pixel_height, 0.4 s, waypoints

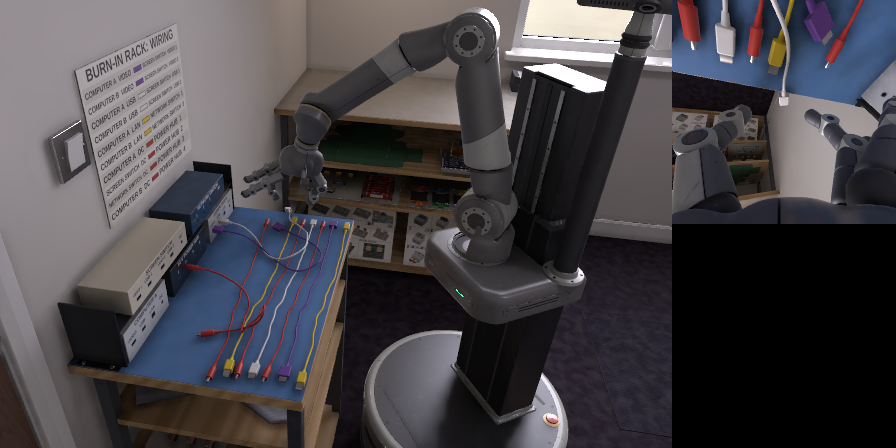R -103 710 1294, -24 94 24, -97 -21 -12, 73, tips 0 -57 176, 30 124 157, 0 39 178, -30 121 160. Base. Camera 756, 1 52 85, 100 -3 0

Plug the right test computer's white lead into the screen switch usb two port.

R291197041511490512470t500517500i500501499m500488500r500504496 B500500500
